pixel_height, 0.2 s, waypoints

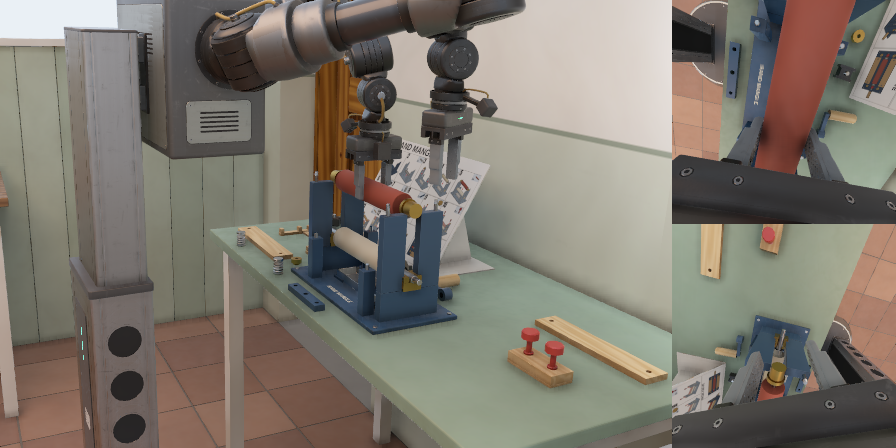R 204 265 1301, 0 100 1, -58 1 -81, 54. L 87 350 1515, 0 100 0, 89 0 45, 50. Base. Camera 582, 1 27 96, 100 -3 0

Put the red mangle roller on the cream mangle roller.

R442174317500500500500 L371190235500500500487 B500500500
